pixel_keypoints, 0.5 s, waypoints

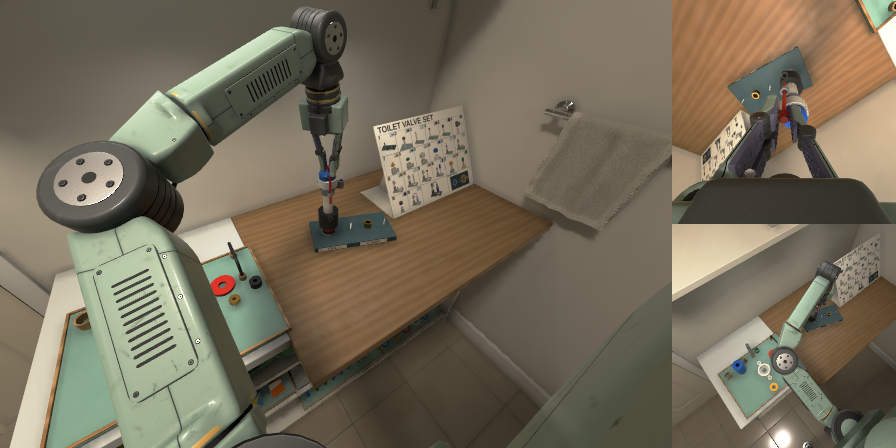R -16 -137 590, 5 65 76, -96 -17 21, 13. Base. Camera 1343, 0 -76 -64

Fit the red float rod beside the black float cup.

R488364550497433544487432541
